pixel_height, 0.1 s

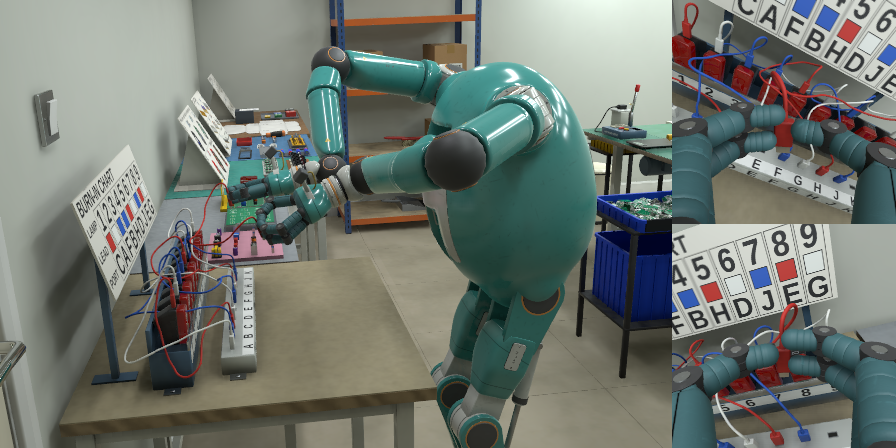R -251 365 1459, -98 18 -12, -8 20 98, 4, tips 0 -13 129, 12 6 130, -12 10 131. L -165 382 1272, -92 37 -17, -30 -34 89, 7, tips 0 14 129, 12 -7 131, -12 -13 130. Base. Camera 587, -1 29 96, 100 4 0

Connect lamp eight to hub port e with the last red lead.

R212200216519498520496t500512492i500491494m500488494 L252231197472508513493t500486491i500511493m500511494 B500500500
